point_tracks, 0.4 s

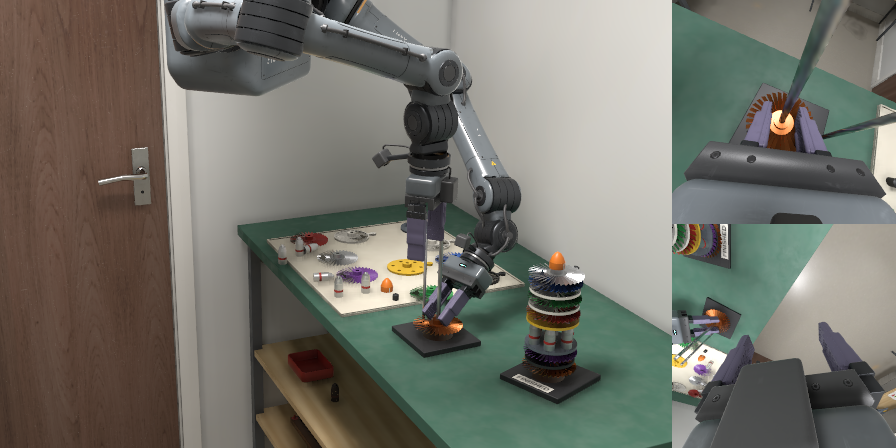R 149 31 1677, 0 94 33, -38 30 -87, 94. L 202 180 2012, -60 76 -25, -63 -26 73, 34. Base. Camera 893, 0 -94 -33
0: (427.8, 172.1, 1.637)
1: (435.4, 231.0, 1.727)
2: (414.5, 253.1, 1.627)
10: (470.6, 266.7, 2.042)
11: (427.0, 309.1, 2.032)
12: (446.2, 317.9, 1.992)
base: (0.000, 0.000, 0.000)

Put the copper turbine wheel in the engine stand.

0: (427.9, 172.0, 1.637)
1: (435.5, 230.9, 1.727)
2: (414.6, 253.0, 1.627)
10: (472.5, 264.9, 2.043)
11: (429.0, 307.4, 2.033)
12: (448.3, 316.2, 1.994)
